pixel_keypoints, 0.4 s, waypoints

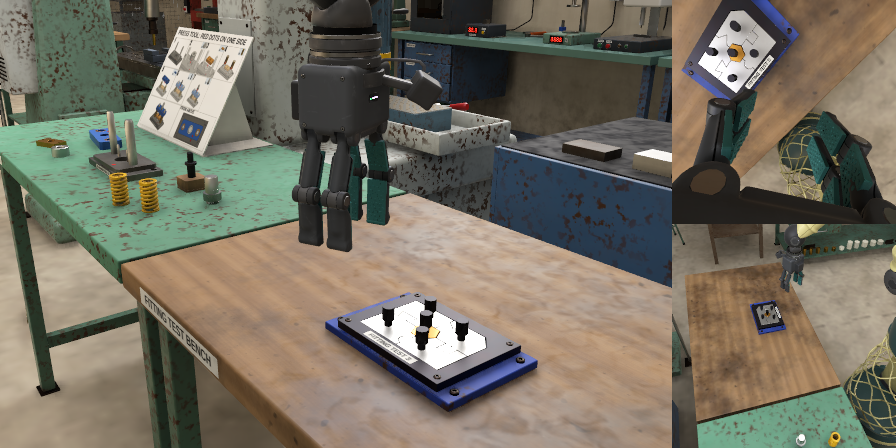R 9 -5 653, 1 94 34, -48 30 -82, 67. Camera 406, -1 -94 -35

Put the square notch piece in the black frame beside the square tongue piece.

done
